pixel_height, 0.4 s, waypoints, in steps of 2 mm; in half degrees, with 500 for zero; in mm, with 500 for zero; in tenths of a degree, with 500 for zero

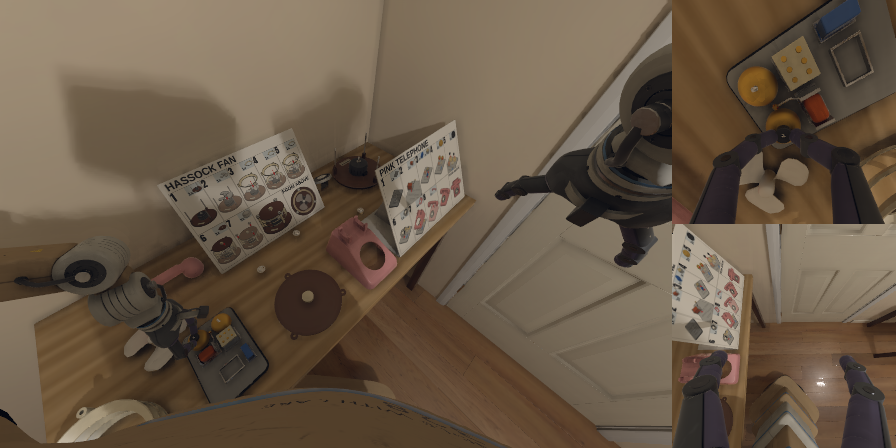R 297 241 205, 40 85 34, 64 0 -77, 126, tips 0 -74 146, 0 74 147. L -344 611 158, 0 100 0, 26 0 -96, 12, tips 0 14 145, 0 -14 146. Base. Camera 1461, 0 77 64, 100 0 0

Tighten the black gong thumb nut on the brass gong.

R558222610500500500500t500500500i500500500 L191336425500567500488t500466477i500548462 B500500500
